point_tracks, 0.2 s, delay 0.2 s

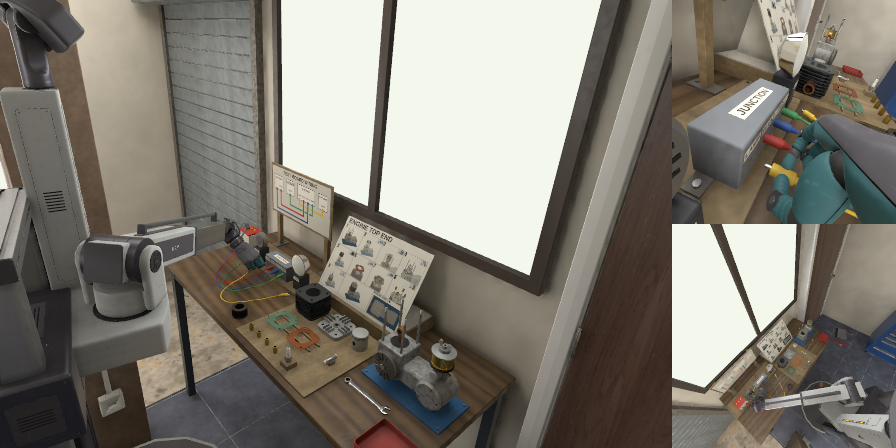R -329 190 1844, 31 76 57, 65 27 -71, 0, tips 19 37 105, 20 59 105, 7 32 69, -8 28 63, -17 31 56. Base. Camera 1729, 4 -91 -40
0: (247.5, 246.5, 1.776)
1: (258.2, 266.0, 1.851)
2: (260.6, 267.5, 1.837)
3: (0.019, 0.037, 0.105)
4: (0.020, 0.059, 0.105)
5: (0.007, 0.032, 0.069)
6: (-0.008, 0.028, 0.063)
7: (-0.017, 0.031, 0.056)
base: (0.000, 0.000, 0.000)

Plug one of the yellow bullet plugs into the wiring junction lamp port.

0: (244.3, 245.4, 1.760)
1: (255.4, 264.2, 1.839)
2: (258.1, 265.7, 1.825)
3: (0.019, 0.044, 0.098)
4: (0.020, 0.053, 0.102)
6: (-0.009, 0.029, 0.063)
7: (-0.016, 0.031, 0.057)
